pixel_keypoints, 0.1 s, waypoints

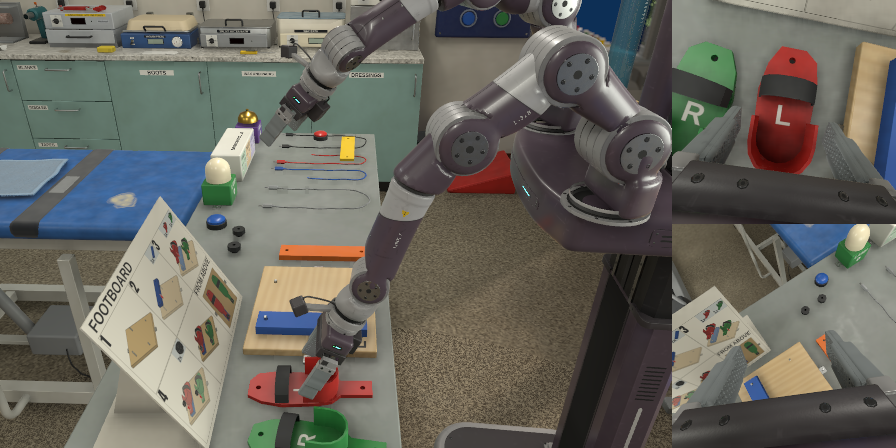R -112 -192 1118, -57 54 62, 44 -44 79, 91. L -48 265 995, -47 77 43, 1 -48 88, 94. Base. Camera 1571, 0 -87 -49

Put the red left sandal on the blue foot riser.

R476297501431371500458346500 L503653502473687502469754503
